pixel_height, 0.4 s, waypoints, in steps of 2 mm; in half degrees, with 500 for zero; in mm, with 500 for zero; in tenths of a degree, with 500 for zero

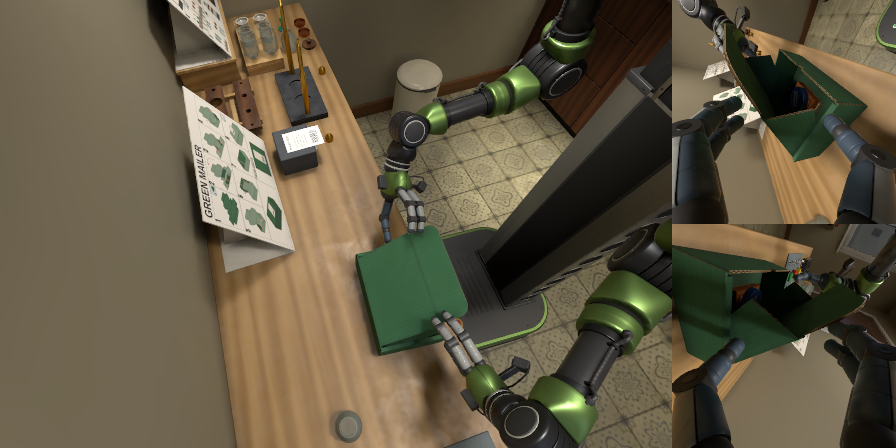R 122 693 351, 5 26 -96, 45 -87 -21, 91, tips 0 -54 146, 12 55 147, -12 53 147. L 192 695 121, -35 41 84, 31 90 -31, 89, tips 0 54 145, 12 -53 147, -12 -53 147. Base. Camera 1619, -3 88 47, 100 4 0

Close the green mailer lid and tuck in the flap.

R399229464500500500501t500500500i500499500m500500500 L446325461528503511501t500500500i500500500m500499500 B500500500
